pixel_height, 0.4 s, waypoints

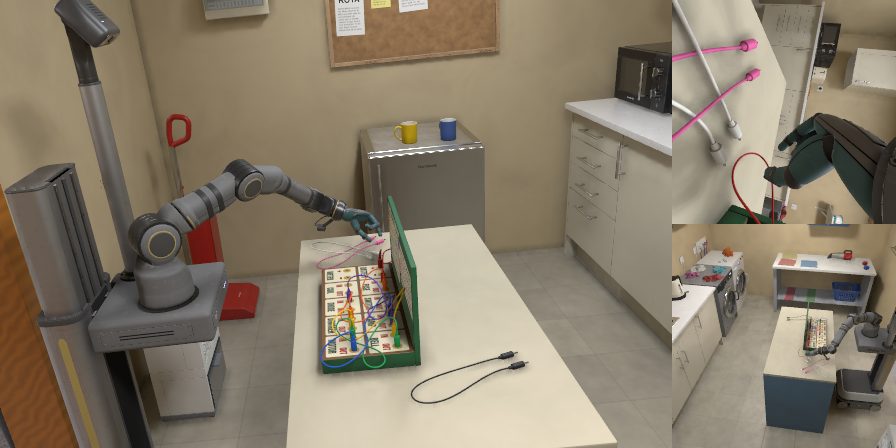R 51 681 1585, 51 64 -57, 81 -12 58, 16, tips 12 19 105, 13 59 106, 5 36 62. Base. Camera 756, -3 37 93, 100 9 0

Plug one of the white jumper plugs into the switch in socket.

R375237057491477509501t500500500i500501500m500500500 B500500500
